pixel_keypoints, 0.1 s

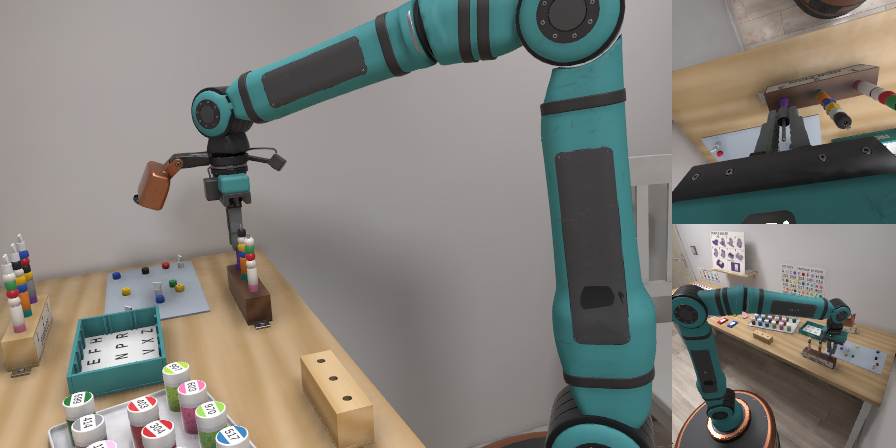R -177 27 1034, 5 97 25, 33 22 -92, 15. Base. Camera 379, -6 -97 -25

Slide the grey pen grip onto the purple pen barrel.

R394424501400520499402526503 B500500500
